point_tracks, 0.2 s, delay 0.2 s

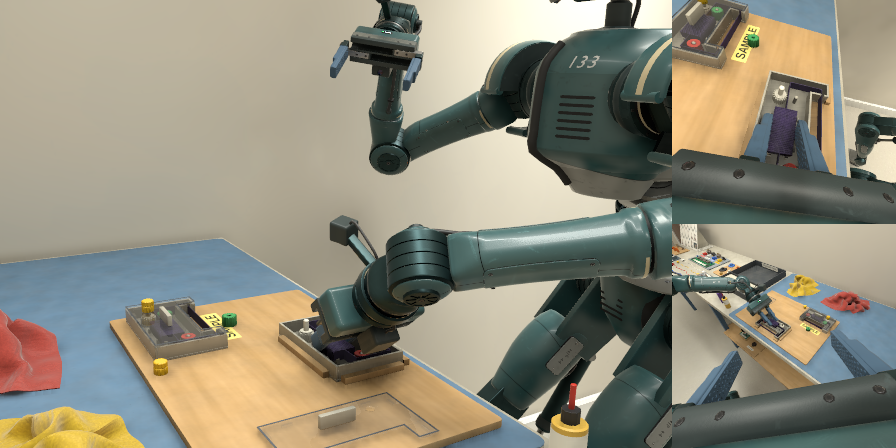R 56 -240 1096, -28 64 -71, -96 -21 19, 110. L -2 137 816, -40 46 79, 87 -10 49, 29. Base. Camera 350, 1 -97 -23
0: (386.7, 41.0, 1.181)
1: (409.1, 81.6, 1.083)
2: (331.4, 67.8, 1.108)
10: (377.3, 299.3, 0.720)
11: (350.3, 332.5, 0.828)
12: (315.2, 340.0, 0.804)
base: (0.000, 0.000, 0.000)

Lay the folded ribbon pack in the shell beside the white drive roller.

10: (376.8, 301.3, 0.720)
11: (352.0, 333.8, 0.828)
12: (312.6, 342.3, 0.802)
